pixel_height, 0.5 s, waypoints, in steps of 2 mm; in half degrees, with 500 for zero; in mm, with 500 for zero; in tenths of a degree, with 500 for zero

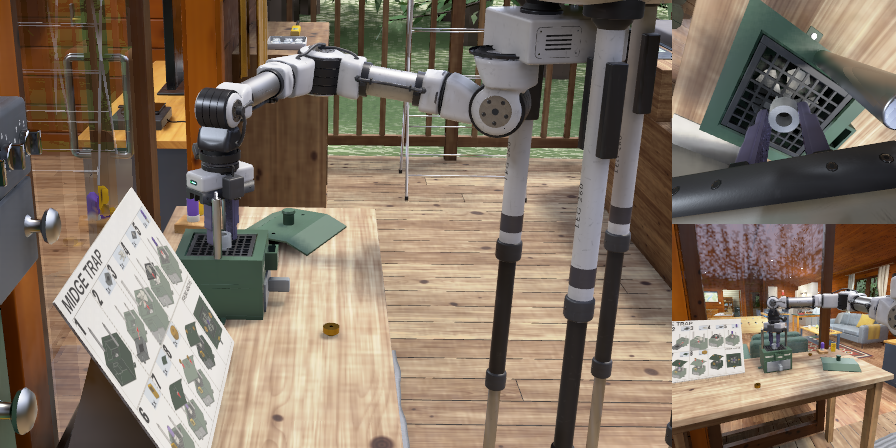R -190 576 1543, 0 100 0, 71 0 70, 31. Base. Camera 1504, 0 34 94, 100 -1 0

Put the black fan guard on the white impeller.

R221234463500500500524 B500500500
